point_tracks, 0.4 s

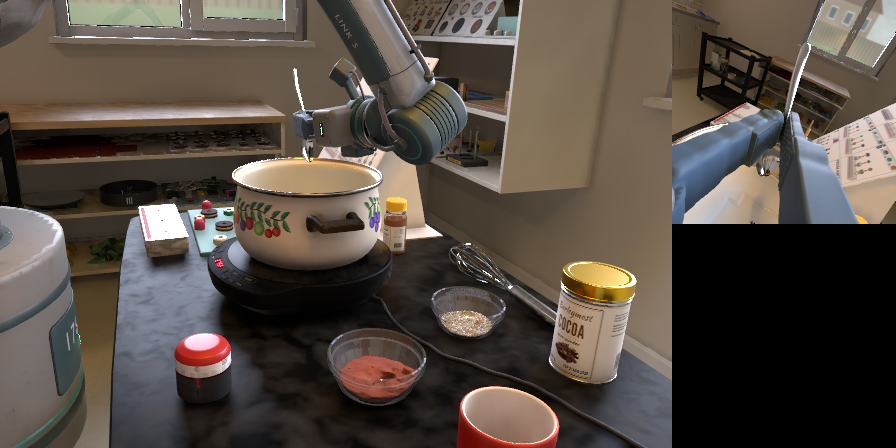R -45 -153 864, -59 -14 79, 80 -25 55, 3. Base. Camera 397, 2 -95 -32
0: (354.8, 121.5, 0.769)
1: (298.8, 122.3, 0.857)
2: (311.6, 120.0, 0.870)
base: (0.000, 0.000, 0.000)

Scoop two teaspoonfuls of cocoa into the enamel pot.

0: (356.2, 120.0, 0.766)
1: (300.1, 121.8, 0.855)
2: (310.9, 119.7, 0.866)
base: (0.000, 0.000, 0.001)
